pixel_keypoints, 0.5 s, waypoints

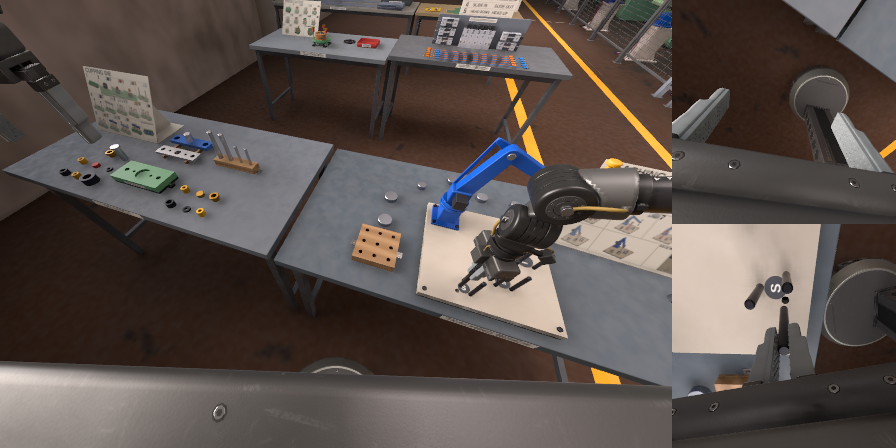R 370 131 598, -1 61 79, -7 79 -61, 11. L -423 -135 330, 0 61 79, 100 2 -2, 110. Base. Head 2 52. Camera 671, 0 -61 -79

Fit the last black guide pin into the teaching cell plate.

R659547534633574523634584535 L118203498 B500500500
